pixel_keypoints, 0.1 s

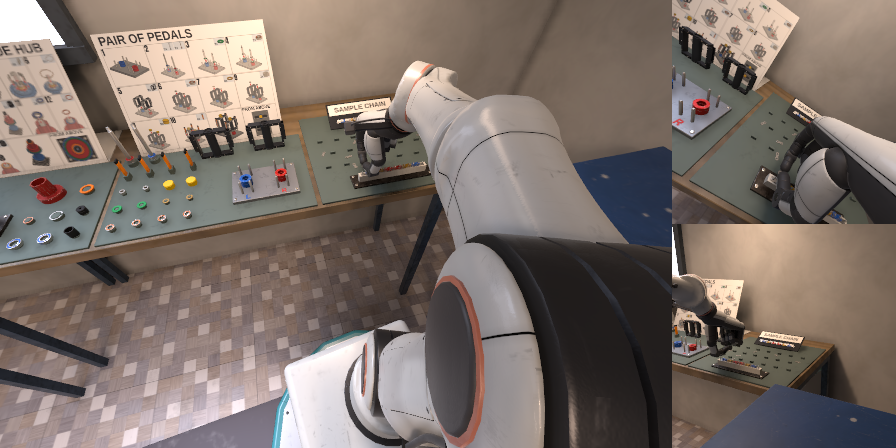R 77 -144 714, -5 60 80, -21 -79 58, 0, tips 24 55 155, 27 77 156, 9 63 91, -14 60 81, -30 58 75. Base. Camera 510, -1 -62 -78

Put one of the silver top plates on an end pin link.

R535358504529425500527414506t500503499i500496499m500500500r500500499l501500500 B500500500
